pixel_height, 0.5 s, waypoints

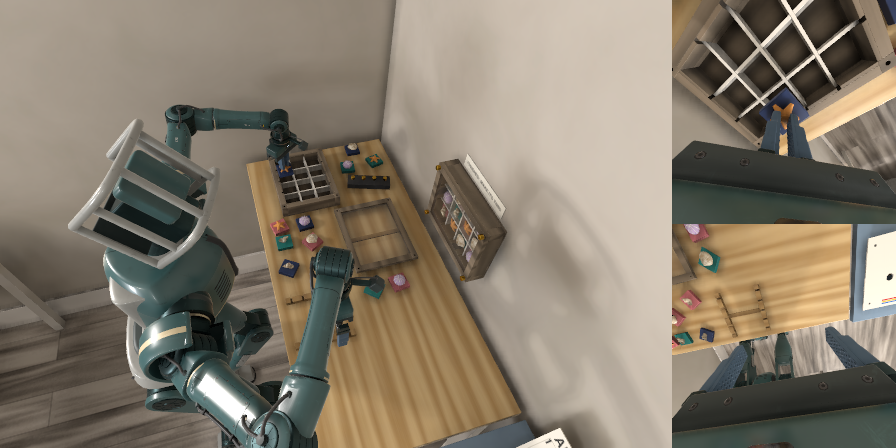R -2 859 422, 0 100 0, 28 0 -96, 110. L -186 1079 1130, -2 100 8, -59 5 -80, 11. Base. Camera 1180, 0 78 62, 100 0 0

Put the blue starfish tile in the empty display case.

R333315321 L284164095501505501489 B500500500
